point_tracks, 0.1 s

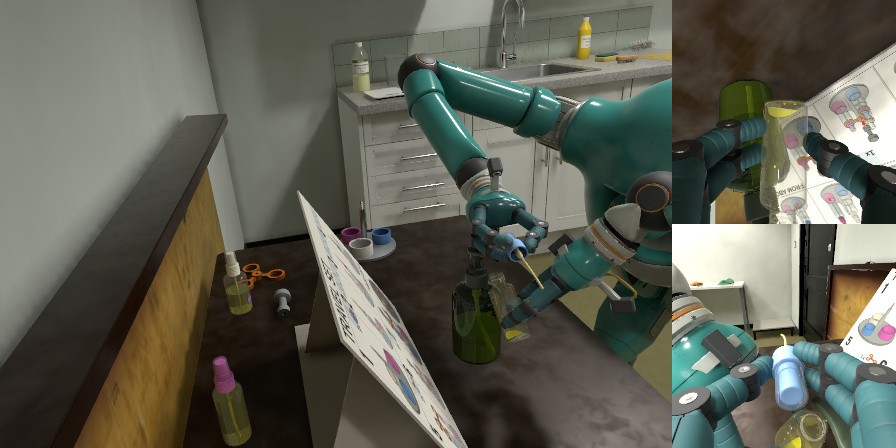R 250 30 677, -2 48 -87, -100 7 5, 14, tips 0 -15 144, 12 15 146, -12 17 147. L 257 130 700, -55 67 50, -57 13 -81, 28, tips 0 24 145, 12 -21 146, -12 -22 146. Base. Camera 527, -11 -91 -39
0: (492.4, 205.7, 0.782)
1: (527.9, 244.2, 0.676)
2: (503.0, 245.8, 0.678)
3: (0.000, -0.015, 0.144)
4: (0.012, 0.015, 0.146)
5: (-0.012, 0.017, 0.147)
10: (582.2, 261.1, 0.640)
11: (510.0, 318.8, 0.680)
12: (519.2, 309.3, 0.719)
13: (0.000, 0.024, 0.145)
14: (0.012, -0.021, 0.146)
15: (-0.012, -0.022, 0.146)
base: (0.000, 0.000, 0.000)

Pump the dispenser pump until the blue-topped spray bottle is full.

0: (492.2, 217.2, 0.790)
1: (522.1, 257.4, 0.685)
2: (507.6, 258.3, 0.686)
3: (0.000, 0.005, 0.135)
4: (0.012, -0.002, 0.138)
5: (-0.012, -0.002, 0.139)
10: (582.1, 261.2, 0.640)
11: (511.4, 317.4, 0.686)
12: (517.8, 310.9, 0.713)
13: (0.000, -0.007, 0.130)
14: (0.012, 0.002, 0.136)
15: (-0.012, 0.004, 0.135)
